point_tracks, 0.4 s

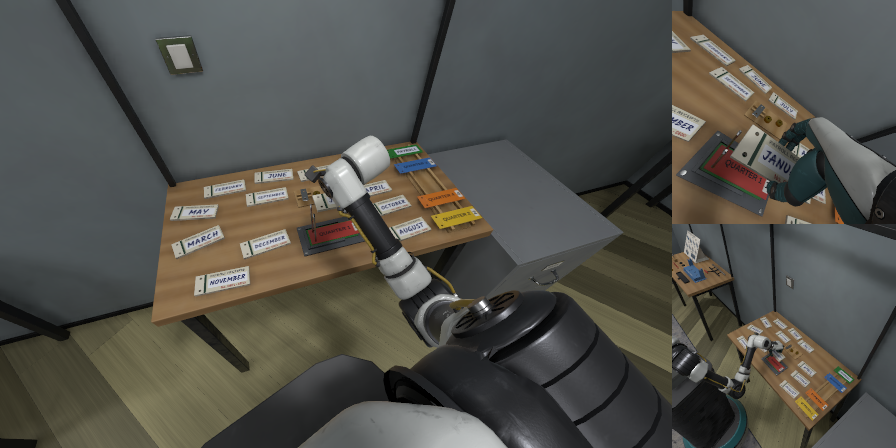R 11 -72 721, -1 63 78, -29 -75 60, 52, tips 15 12 124, 24 79 125, 7 79 125, -10 43 56, -22 42 51. Base. Head -34 49. Camera 662, 1 -64 -77
0: (340.3, 159.4, 0.628)
1: (343.3, 205.4, 0.699)
2: (335.4, 187.0, 0.743)
3: (0.015, 0.012, 0.124)
4: (0.024, 0.079, 0.125)
5: (0.007, 0.079, 0.125)
6: (-0.010, 0.043, 0.056)
7: (-0.022, 0.042, 0.051)
base: (0.000, 0.000, 0.000)
head: (-0.598, 0.849)

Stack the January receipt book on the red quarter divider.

0: (331.1, 162.0, 0.628)
1: (335.4, 205.7, 0.704)
2: (329.3, 191.2, 0.738)
3: (0.016, 0.025, 0.123)
4: (0.023, 0.073, 0.124)
5: (0.006, 0.073, 0.124)
7: (-0.022, 0.042, 0.050)
head: (-0.597, 0.849)
